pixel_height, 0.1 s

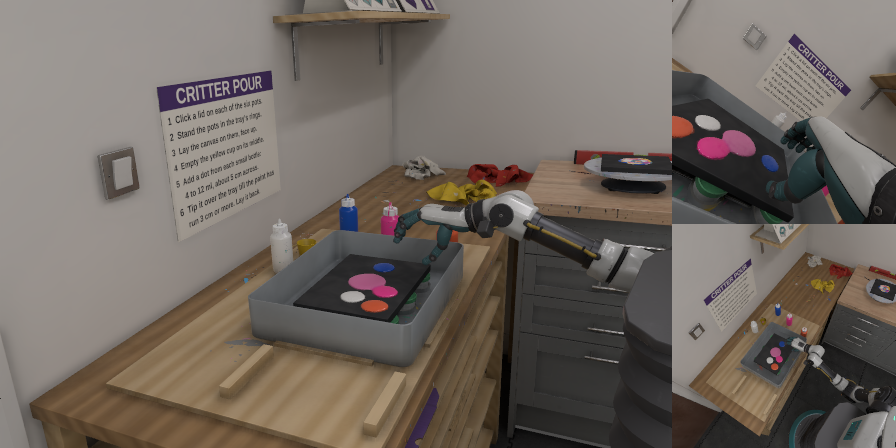R 144 439 1135, -52 82 25, -74 -58 35, 60, tips 15 9 125, 21 84 125, 4 84 125, -13 85 122, -28 87 109. Base. Camera 568, -1 32 95, 100 4 0

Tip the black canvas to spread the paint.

R412250122500500499501t500500500i500499500m500500500r500500500l500500500 B500500500
